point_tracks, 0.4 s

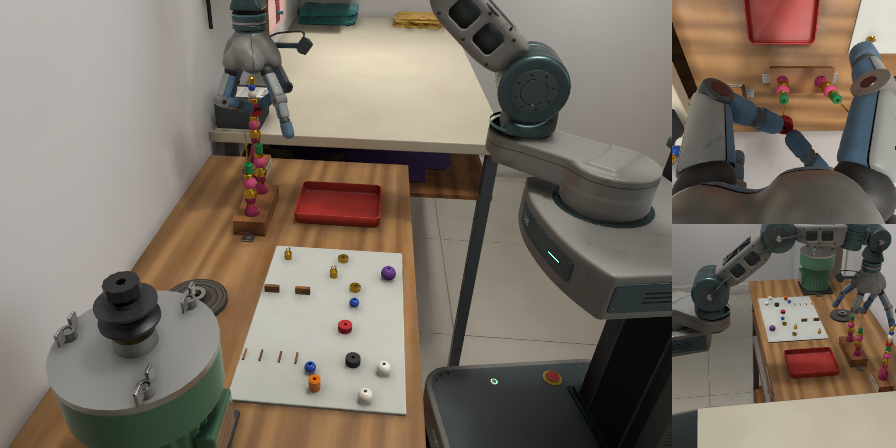R -151 -203 1006, 0 86 51, -76 33 -55, 11, tips 0 -14 127, 101 0 153, 0 15 127, -102 0 153. Base. Camera 555, 1 -85 -53
0: (250.8, 51.8, 0.944)
1: (262.6, 114.6, 1.014)
2: (248.9, 118.1, 0.997)
3: (0.000, -0.014, 0.127)
4: (0.101, 0.000, 0.153)
5: (0.000, 0.015, 0.127)
6: (-0.102, 0.000, 0.153)
base: (0.000, 0.000, 0.000)

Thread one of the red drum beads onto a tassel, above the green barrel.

0: (251.7, 66.0, 0.957)
1: (261.0, 127.8, 1.024)
2: (252.2, 130.2, 1.013)
3: (0.000, -0.013, 0.126)
4: (0.102, 0.000, 0.153)
5: (0.000, 0.013, 0.126)
